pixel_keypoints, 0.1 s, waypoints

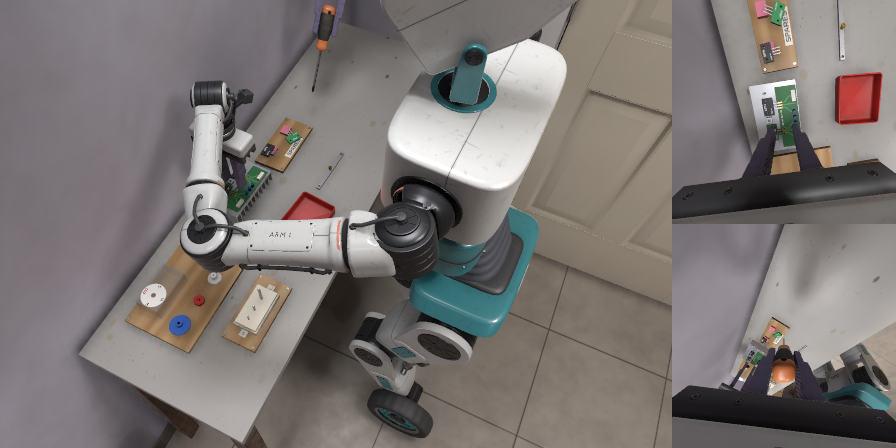R -26 -459 1322, -21 87 45, 98 18 11, 33. L -231 -100 1267, 1 52 85, 88 40 -26, 32. Base. Camera 1887, -1 -53 -85

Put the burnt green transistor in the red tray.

R499135500484207501492210499 L378388495398446495379432496
